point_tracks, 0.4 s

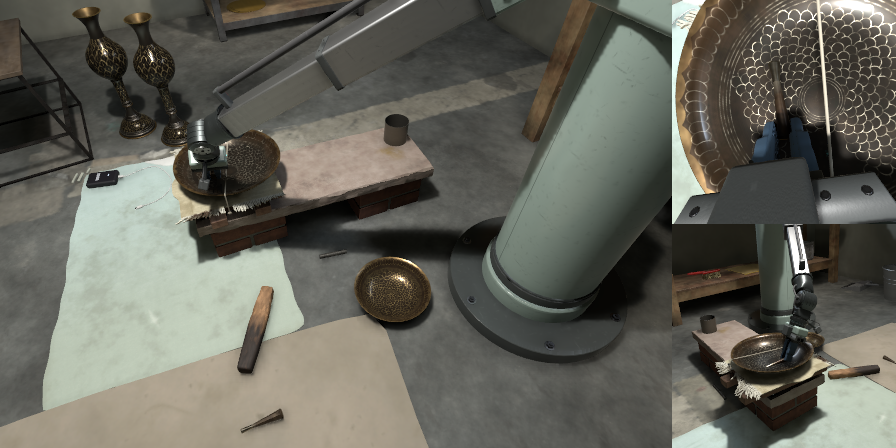R -359 -147 1195, -16 28 95, 97 -14 21, 17. Camera 1036, -2 -67 -74
0: (206.4, 154.5, 1.081)
1: (205.2, 173.3, 1.191)
2: (218.4, 171.9, 1.199)

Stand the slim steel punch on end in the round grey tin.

0: (210.9, 128.8, 1.040)
1: (213.8, 151.6, 1.151)
2: (221.1, 150.5, 1.155)
